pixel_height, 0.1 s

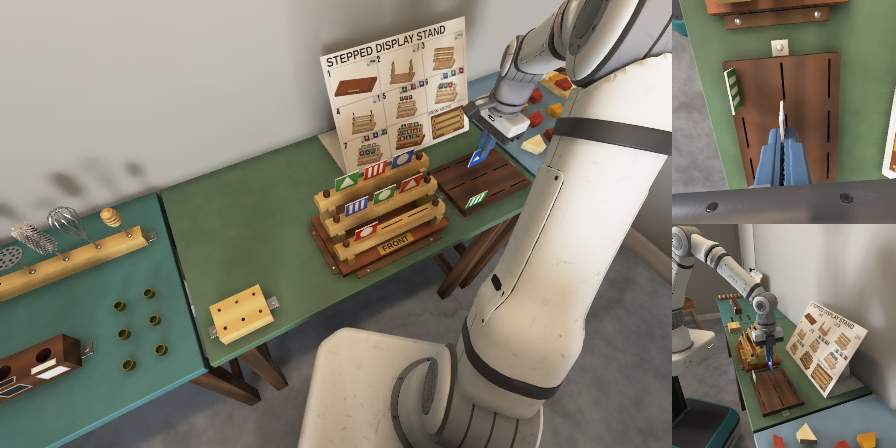R 343 541 562, 3 100 2, -47 -1 88, 1. Camera 673, 0 83 55, 100 0 0

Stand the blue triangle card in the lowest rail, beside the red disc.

R470162135500500499499
